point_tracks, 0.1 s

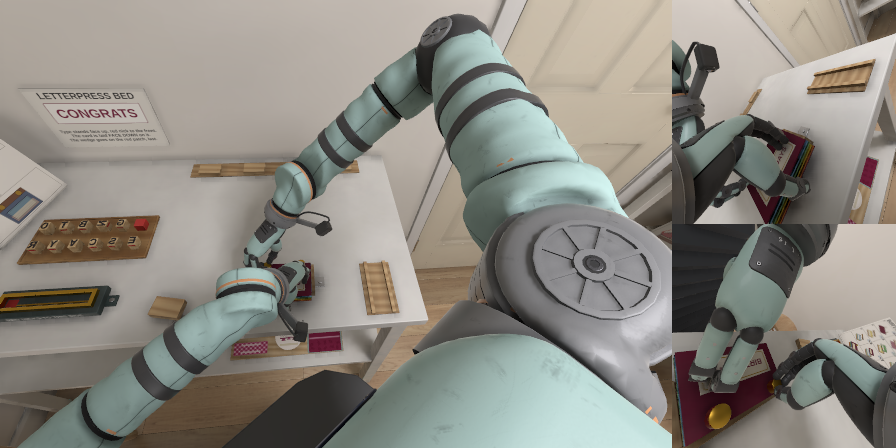R -141 83 621, -4 61 79, -82 44 -38, 4, tips 7 33 102, 18 48 104, 4 51 105. L -80 136 591, -5 60 80, -35 74 -57, 53, tips 13 -7 104, 18 -71 105, 3 -72 106. Base. Head -40 49. Camera 1416, 5 -61 -79
0: (257.2, 228.9, 0.526)
1: (271.9, 260.5, 0.625)
2: (261.5, 266.1, 0.616)
3: (0.007, 0.033, 0.102)
4: (0.018, 0.048, 0.104)
5: (0.004, 0.051, 0.105)
10: (289.6, 262.2, 0.495)
11: (286.0, 308.9, 0.570)
12: (301.8, 276.6, 0.612)
13: (0.013, -0.007, 0.104)
14: (0.018, -0.071, 0.105)
15: (0.003, -0.072, 0.106)
base: (0.000, 0.000, 0.000)
head: (-0.698, 0.850)

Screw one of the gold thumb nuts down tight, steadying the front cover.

0: (258.5, 229.7, 0.528)
1: (272.1, 263.3, 0.624)
2: (262.4, 265.4, 0.620)
3: (0.014, 0.040, 0.101)
4: (0.017, 0.043, 0.103)
5: (0.004, 0.048, 0.104)
10: (289.8, 263.6, 0.502)
11: (285.7, 310.8, 0.575)
12: (301.5, 279.0, 0.618)
15: (0.004, -0.073, 0.108)
head: (-0.697, 0.851)
